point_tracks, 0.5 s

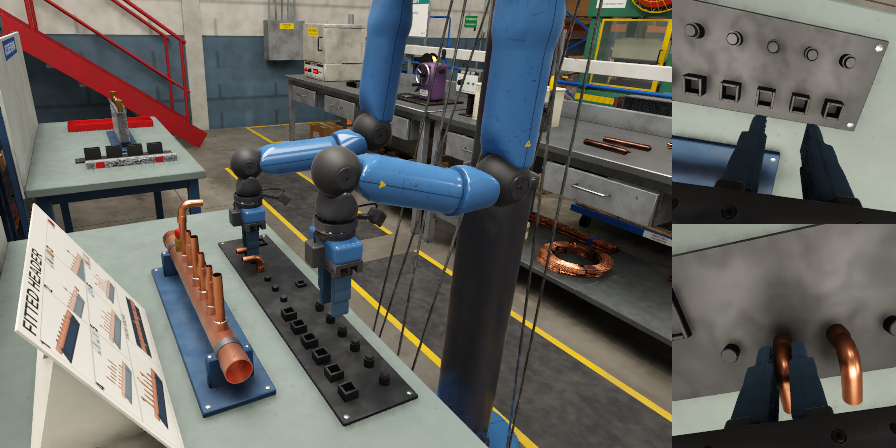R -210 67 1200, -2 92 38, 46 35 -82, 15. L -4 128 802, -2 92 39, 47 35 -81, 32. Base. Camera 555, 2 -92 -38
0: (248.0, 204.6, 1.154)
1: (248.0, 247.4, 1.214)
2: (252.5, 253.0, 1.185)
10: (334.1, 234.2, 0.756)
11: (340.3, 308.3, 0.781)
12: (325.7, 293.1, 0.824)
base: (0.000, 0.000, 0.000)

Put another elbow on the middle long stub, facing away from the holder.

0: (247.1, 194.8, 1.138)
1: (248.0, 239.8, 1.192)
2: (250.6, 242.9, 1.175)
10: (334.1, 234.2, 0.756)
11: (340.3, 308.2, 0.781)
12: (325.7, 293.1, 0.823)
